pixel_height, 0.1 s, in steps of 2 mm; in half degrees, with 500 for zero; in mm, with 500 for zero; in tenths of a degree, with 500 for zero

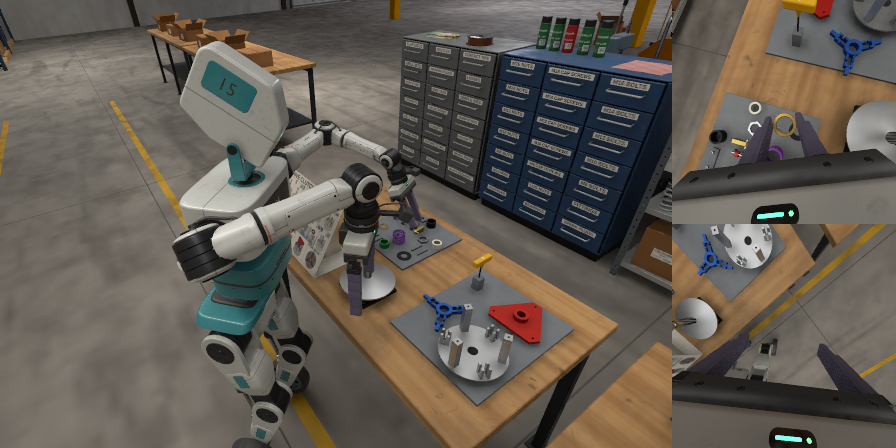R 31 604 646, 0 100 0, -26 0 -97, 128. L 261 839 1249, 37 91 -21, -53 1 -85, 43. Base. Camera 1789, -3 56 83, 100 5 0

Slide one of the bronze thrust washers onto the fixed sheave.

R362286592 L406220490499516501490
